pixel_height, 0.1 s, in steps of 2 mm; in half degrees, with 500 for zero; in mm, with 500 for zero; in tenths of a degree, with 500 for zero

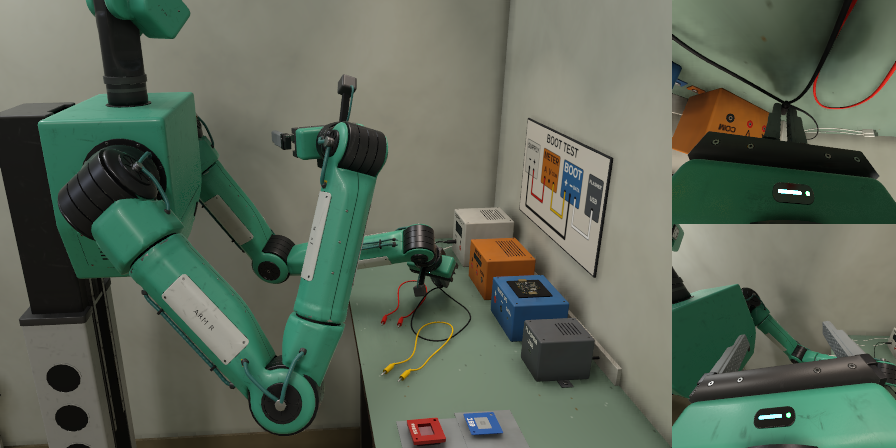R -51 211 1038, -37 7 93, 93 1 37, 110. L 262 672 1384, 38 74 55, -82 0 57, 10. Base. Camera 1530, -1 34 94, 100 2 0

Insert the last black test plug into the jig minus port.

R308133659500500500500 L445276441501518499490 B500500500
